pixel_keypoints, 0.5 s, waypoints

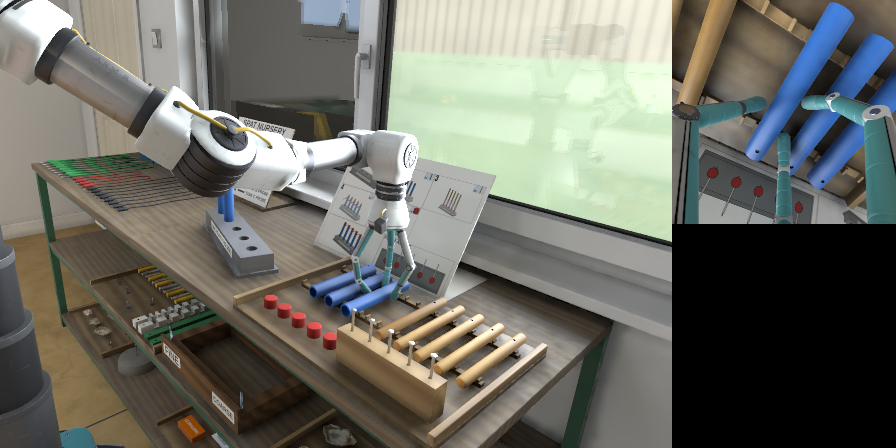R 97 137 1021, -4 94 34, -68 -28 67, 46, tips 0 -30 200, 26 14 200, -25 15 199. Base. Camera 509, 4 -94 -34

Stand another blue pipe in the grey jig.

R549517500549599515542594485t500533489i462478485m537478485 B500500500
